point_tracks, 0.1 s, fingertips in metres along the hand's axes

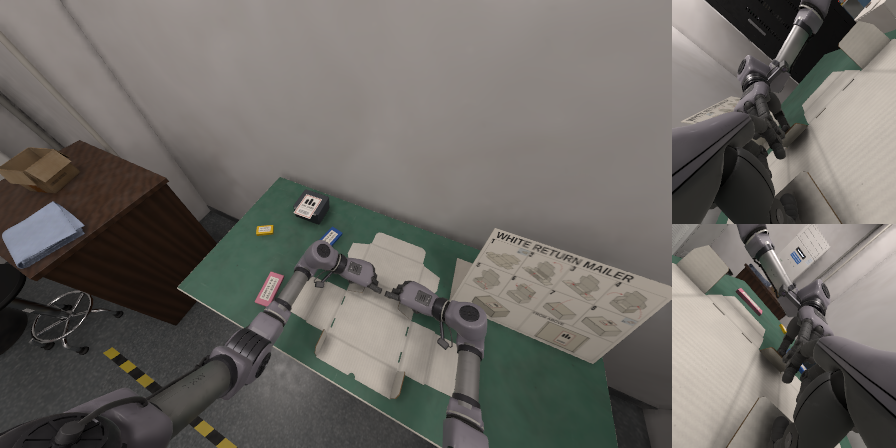R 204 249 749, -24 23 94, -83 -55 -8, 23, tips 16 22 105, 24 77 110, 5 43 74, -11 40 66, -27 38 59. L 113 214 774, 43 49 76, -83 -11 54, 23, tips 16 -21 106, 24 -77 109, 5 -43 74, -11 -40 66, -27 -37 60. Base. Camera 1649, 0 -58 -81
0: (417.2, 301.2, 0.636)
1: (401.1, 300.9, 0.750)
2: (390.8, 294.3, 0.747)
3 thumb: (0.016, 0.022, 0.105)
4 index: (0.024, 0.077, 0.110)
5 middle: (0.005, 0.043, 0.074)
6 ring: (-0.011, 0.040, 0.066)
7 little: (-0.027, 0.038, 0.059)
10: (355.1, 273.7, 0.683)
11: (362.1, 283.3, 0.786)
12: (373.5, 286.5, 0.762)
13 thumb: (0.016, -0.021, 0.106)
14 index: (0.024, -0.077, 0.109)
15 middle: (0.005, -0.043, 0.074)
16 ring: (-0.011, -0.040, 0.066)
17 little: (-0.027, -0.037, 0.060)
base: (0.000, 0.000, 0.000)

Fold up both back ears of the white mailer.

0: (414.0, 303.6, 0.654)
1: (396.1, 301.2, 0.770)
2: (385.9, 294.3, 0.761)
3 thumb: (0.016, 0.018, 0.107)
4 index: (0.024, 0.077, 0.109)
10: (354.8, 277.2, 0.701)
11: (364.8, 287.0, 0.799)
12: (376.5, 290.1, 0.770)
13 thumb: (0.015, -0.017, 0.108)
14 index: (0.024, -0.077, 0.110)
15 middle: (0.005, -0.043, 0.075)
